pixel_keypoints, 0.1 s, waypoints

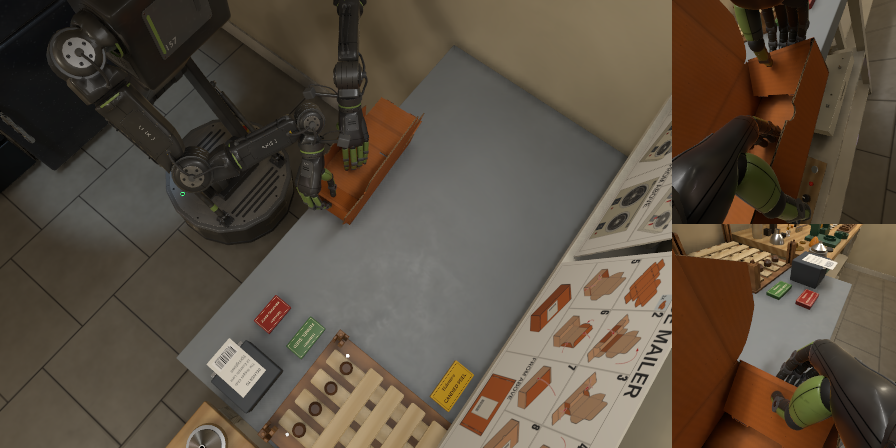R -16 -69 1195, 43 41 80, -47 86 -19, 14, tips 18 36 120, 21 65 124, 4 65 123, -12 66 122, -28 67 110. L 26 -213 1299, -3 28 96, -17 -95 27, 94, tips 16 6 124, 21 -103 125, 4 -104 125, -13 -103 122, -28 -102 103. Base. Camera 1982, 3 -32 -95

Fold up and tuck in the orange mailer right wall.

R472423502497447503490467501t498490503i500498501m500499502r500498500l500495500 L511361512504362509511413516t499499500i500500500m501504502r500500500l500500500 B500500500
